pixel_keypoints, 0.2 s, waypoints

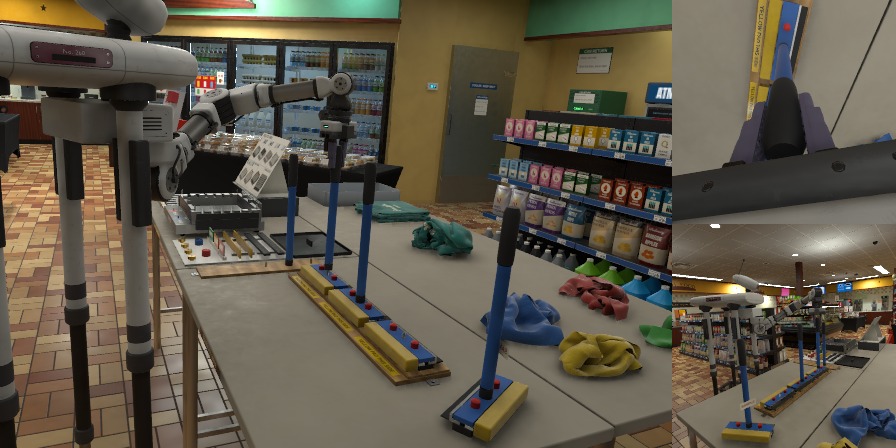R 1 -176 1555, -7 97 24, 66 -13 74, 29. Base. Camera 583, 6 -97 -24

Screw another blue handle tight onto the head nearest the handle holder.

R502349501497412508501412494 B499500500
